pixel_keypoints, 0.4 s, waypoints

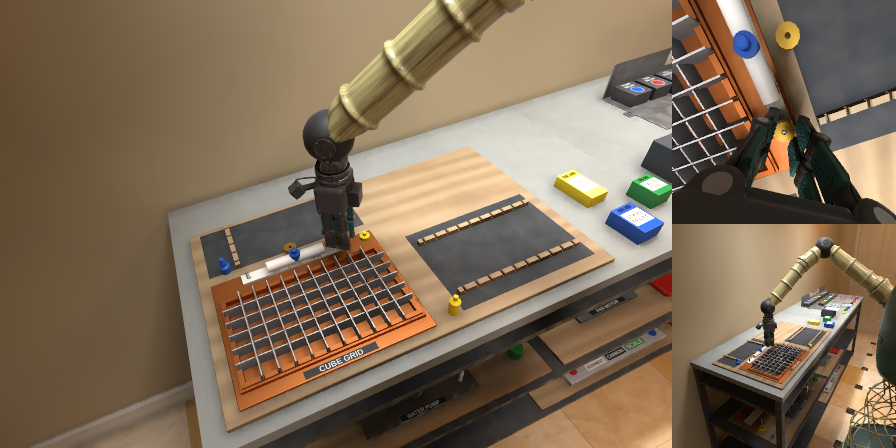R 8 23 825, 9 73 68, 27 -67 69, 23. Base. Camera 1490, -9 -73 -68

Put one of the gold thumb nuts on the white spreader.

R497448501498519516507514486 B500500500
